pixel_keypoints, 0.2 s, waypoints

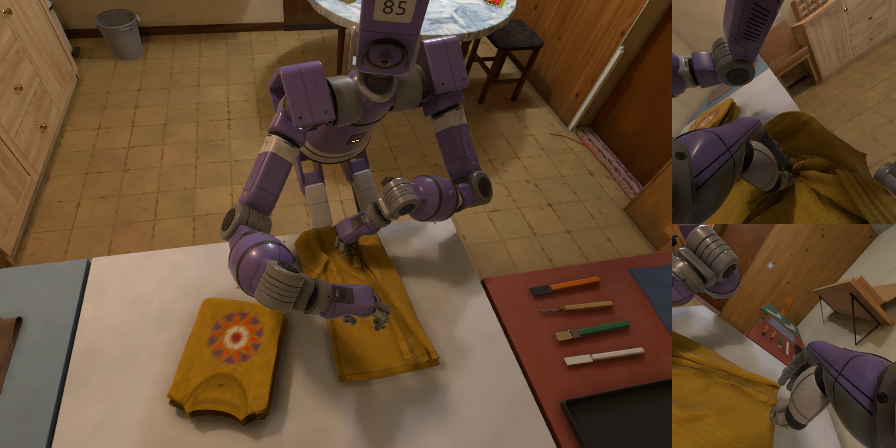R 57 189 814, 27 63 73, 96 -25 -14, 33, tips 15 23 124, 21 70 126, 4 71 125, -12 70 122. L 33 55 1072, -6 59 81, 97 -14 17, 0, tips 15 -36 125, 20 -51 126, 4 -50 125, -13 -47 122. Base. Camera 1695, 5 -62 -79

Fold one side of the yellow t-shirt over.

R512592500515641499537634500t500500500i500500500r500500500 L515489501t504465484i499520491m501510495r500500500 B500500500
